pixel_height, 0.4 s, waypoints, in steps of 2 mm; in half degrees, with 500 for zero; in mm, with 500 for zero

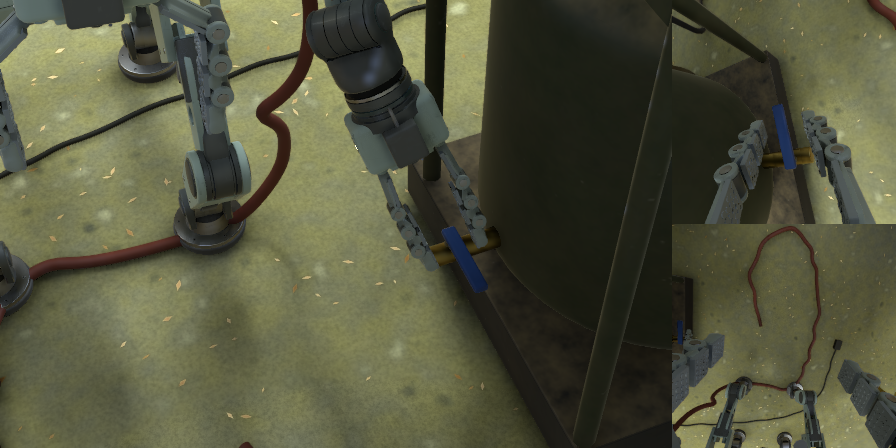R -168 522 504, -3 99 -13, -96 -7 -28, 116. L 73 881 704, 37 87 -31, -91 28 -31, 42. Camera 1120, -4 77 64, 100 5 0

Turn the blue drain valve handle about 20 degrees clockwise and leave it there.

R118150297 L472290085497498505500
